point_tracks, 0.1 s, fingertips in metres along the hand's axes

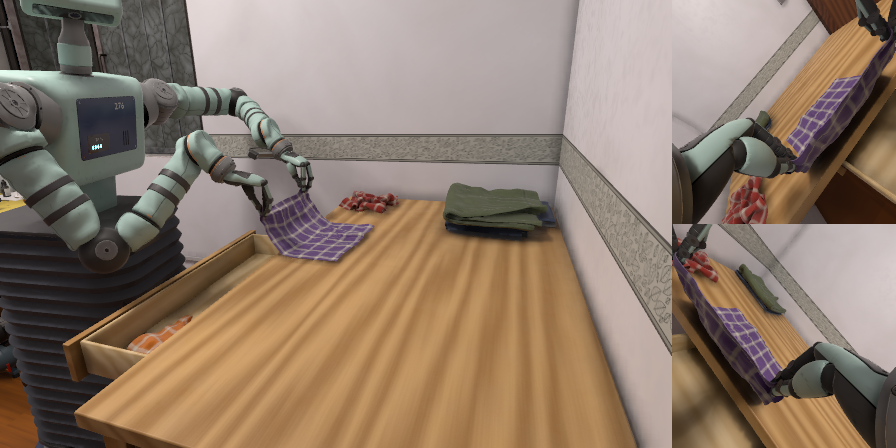R -171 -29 1002, 27 92 27, 95 -21 -22, 0, tips 12 37 105, 18 43 106, 5 45 106. L -90 -100 1208, 23 96 18, -81 9 58, 0, tips 12 -37 105, 19 -40 105, 4 -39 105. Base. Camera 1160, -4 -95 -31
0: (245.1, 161.4, 0.969)
1: (258.1, 211.6, 1.004)
2: (265.9, 209.7, 1.000)
3 thumb: (0.012, 0.037, 0.105)
4 index: (0.018, 0.043, 0.106)
5 middle: (0.005, 0.045, 0.106)
10: (292.5, 145.5, 1.187)
11: (300.3, 188.0, 1.214)
12: (305.8, 187.0, 1.203)
13 thumb: (0.012, -0.037, 0.105)
14 index: (0.019, -0.040, 0.105)
15 middle: (0.004, -0.039, 0.105)
base: (0.000, 0.000, 0.000)

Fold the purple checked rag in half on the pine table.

0: (253.5, 161.4, 0.961)
1: (263.8, 212.3, 0.997)
2: (271.8, 210.8, 0.993)
3 thumb: (0.017, 0.072, 0.086)
4 index: (0.015, 0.019, 0.093)
5 middle: (0.004, 0.030, 0.098)
10: (300.2, 145.6, 1.176)
11: (306.1, 188.5, 1.207)
12: (311.8, 187.9, 1.196)
13 thumb: (0.017, -0.069, 0.086)
14 index: (0.014, -0.018, 0.092)
15 middle: (0.005, -0.028, 0.098)
